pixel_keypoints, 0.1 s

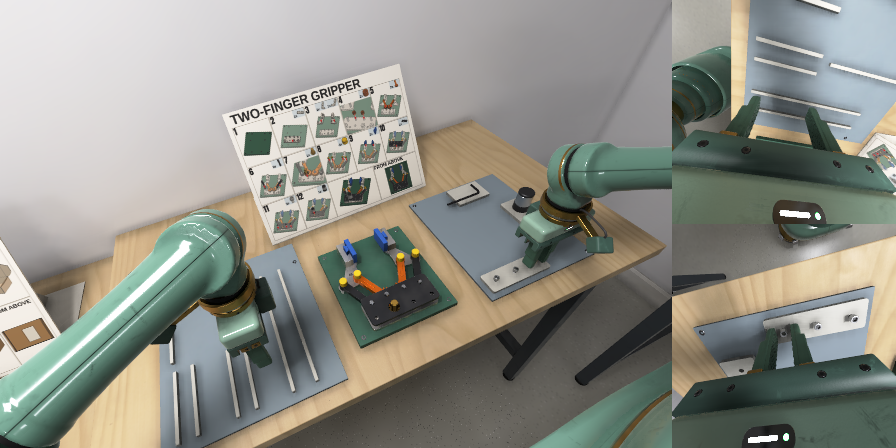R 387 66 623, 11 70 71, -92 34 -20, 20. L -119 171 487, 10 69 72, -38 -64 67, 64. Base. Camera 556, -10 -69 -72

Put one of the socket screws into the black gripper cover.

R722483498707543501687556498 L395604500 B500500500
